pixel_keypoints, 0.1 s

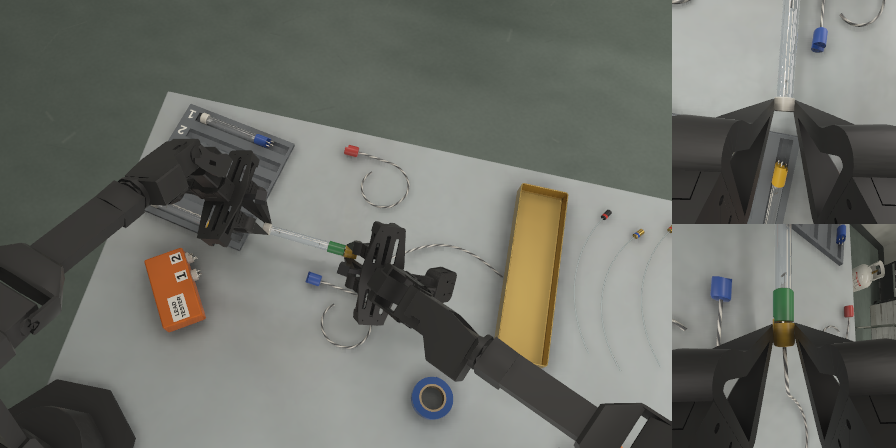R 27 47 950, -36 -28 89, 20 -95 -22, 18. L -118 3 960, 41 47 79, -26 88 -39, 17. Camera 1785, 0 -36 -93

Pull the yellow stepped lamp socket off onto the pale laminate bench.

R563565512531538512535513515 L365428509405494513409472509
